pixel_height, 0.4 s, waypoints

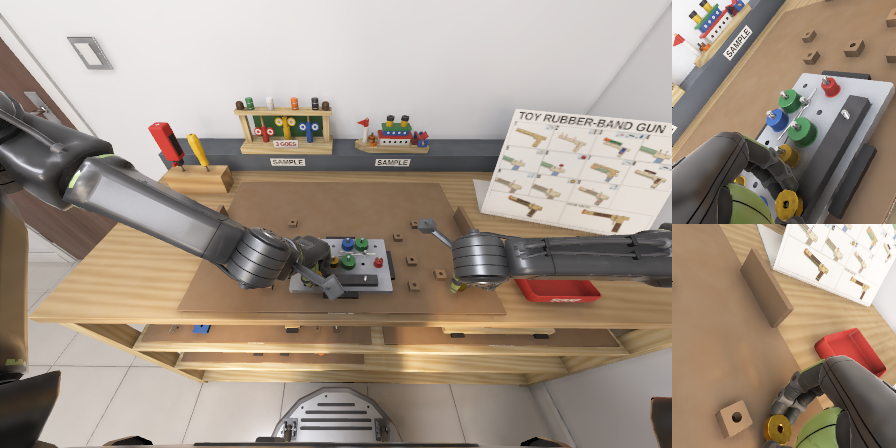R 285 466 258, 0 100 -1, 83 0 55, 21, tips 15 28 124, 23 64 125, 6 64 125, -10 43 56, -22 42 51. L -45 442 264, -2 100 1, -46 0 -89, 20, tips 15 -29 124, 24 -64 125, 6 -65 125, -10 -43 56, -22 -42 51. Base. Head 0 46. Camera 493, 0 72 69, 100 0 0

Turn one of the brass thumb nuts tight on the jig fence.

R460283027500500500485t500508498i500496499m501495498r500500500l500500500 L315274052500531499485t500490497i499505499m501507498r500500500l501501501 B500501500
